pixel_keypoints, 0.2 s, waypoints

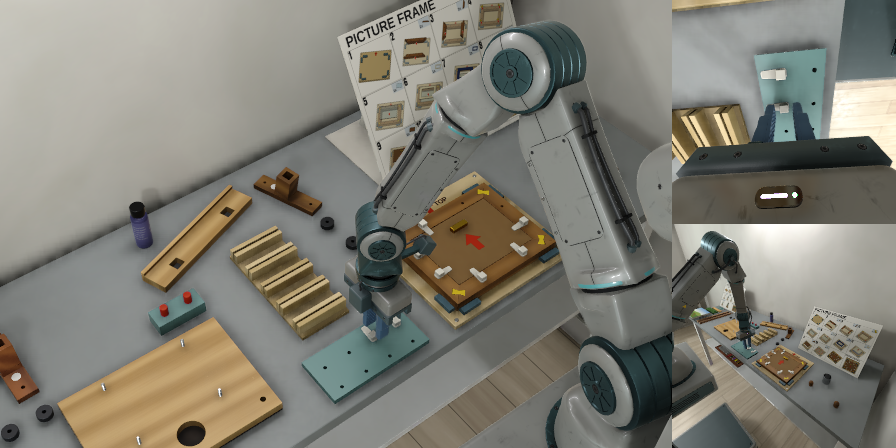R 64 163 1463, 0 68 73, 60 58 -55, 22. Base. Camera 1224, 0 -68 -73

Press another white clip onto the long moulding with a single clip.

R538587506527644506544669506 B499500500
